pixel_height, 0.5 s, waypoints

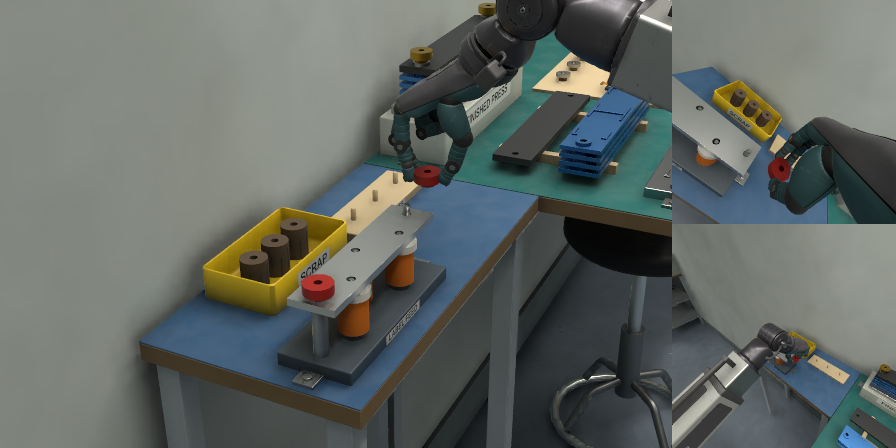R 88 461 1030, 0 100 1, -88 0 48, 23, tips 15 28 122, 24 67 123, 6 66 122, -8 28 66, -17 30 57. Base. Camera 575, -2 45 89, 100 4 0

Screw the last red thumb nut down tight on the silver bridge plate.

R407183119499500500485t503523491i498487497m500489495r500501498l500501500 B500500500
